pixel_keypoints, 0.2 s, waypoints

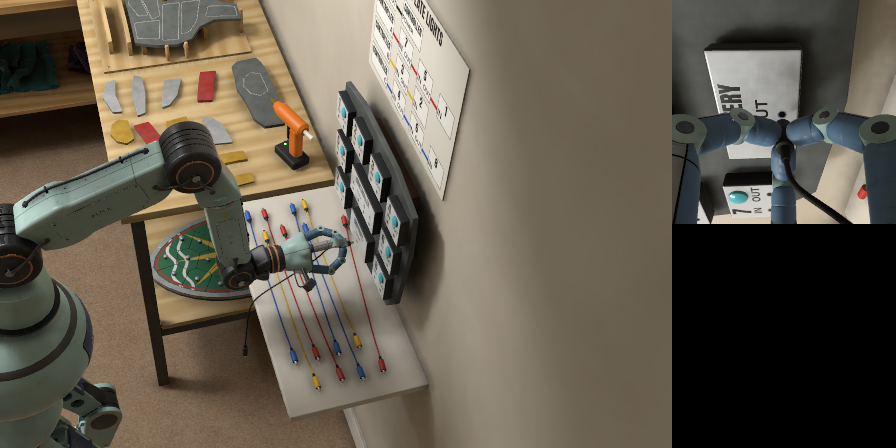R 22 45 1969, 94 -18 30, -26 24 94, 7, tips 0 -11 132, 10 5 132, -11 6 133. Base. Camera 2425, 5 -67 -74

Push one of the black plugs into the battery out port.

R465543502517525504515528501t500513490i483491486m518490485 B500500500
